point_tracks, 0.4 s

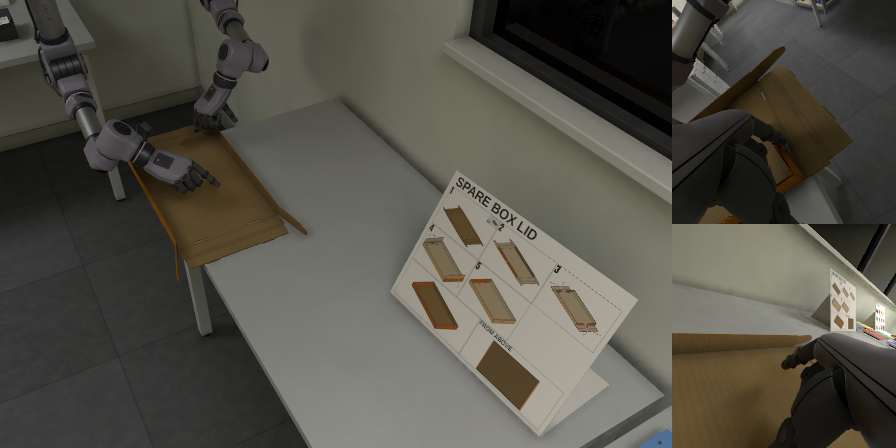R -352 -94 1641, 34 58 74, 89 4 -45, 71, tips 18 -12 123, 26 105 125, 5 44 74, -11 40 66, -27 38 60. L -340 -272 1844, 13 69 71, 85 -44 28, 72, tips 15 12 123, 26 -105 125, 5 -43 75, -11 -40 66, -27 -37 60. Camera 1786, 0 -75 -66
0: (169.4, 153.8, 1.553)
1: (180.4, 185.1, 1.662)
2: (209.5, 185.7, 1.621)
3: (0.018, -0.012, 0.123)
4: (0.026, 0.105, 0.125)
5: (0.005, 0.044, 0.074)
6: (-0.011, 0.040, 0.066)
7: (-0.027, 0.038, 0.060)
10: (202.8, 90.8, 1.759)
11: (229.0, 119.9, 1.857)
12: (199.7, 133.0, 1.831)
13: (0.015, 0.012, 0.123)
14: (0.026, -0.105, 0.125)
15: (0.005, -0.043, 0.075)
16: (-0.011, -0.040, 0.066)
17: (-0.027, -0.037, 0.060)

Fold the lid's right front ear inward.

0: (169.1, 155.3, 1.560)
1: (181.4, 186.8, 1.668)
2: (209.3, 186.5, 1.627)
3: (0.010, -0.009, 0.123)
4: (0.025, 0.105, 0.125)
10: (216.4, 95.8, 1.738)
11: (242.0, 125.0, 1.836)
12: (212.6, 138.3, 1.810)
13: (0.015, 0.013, 0.123)
14: (0.025, -0.104, 0.124)
15: (0.005, -0.044, 0.074)
